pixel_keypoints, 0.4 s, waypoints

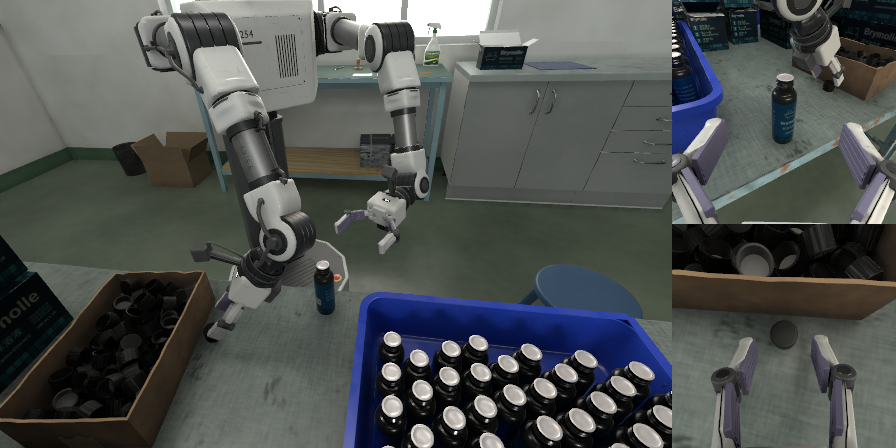R -205 167 549, -61 69 40, -10 -56 82, 50. L 42 31 618, -63 56 -53, -76 -34 55, 96. Camera 489, -4 -83 -56

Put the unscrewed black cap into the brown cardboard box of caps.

R409595527372679525381631523 L552474500498506500544538500
